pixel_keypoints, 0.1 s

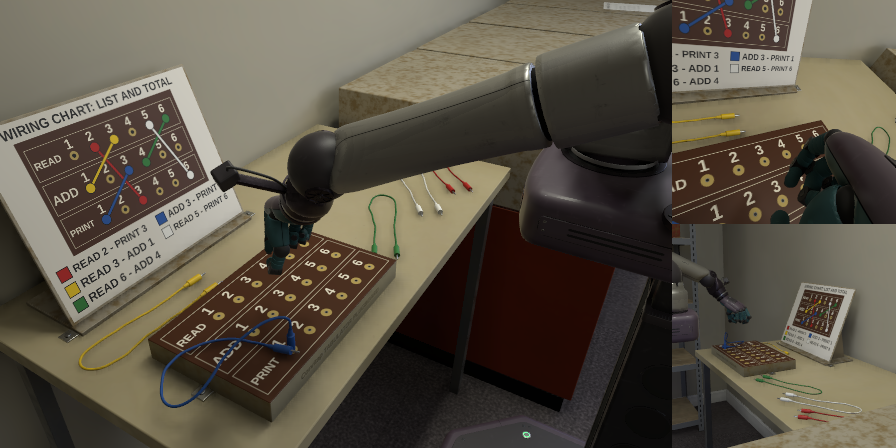R -95 56 786, -21 86 47, -18 -50 84, 12, tips 17 28 106, 18 66 108, 6 43 74, -10 40 67, -21 39 60. Base. Camera 612, 0 -85 -52

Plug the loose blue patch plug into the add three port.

R448446500435564503433548498t500500500i500500500r500500500l500500500 B511546500
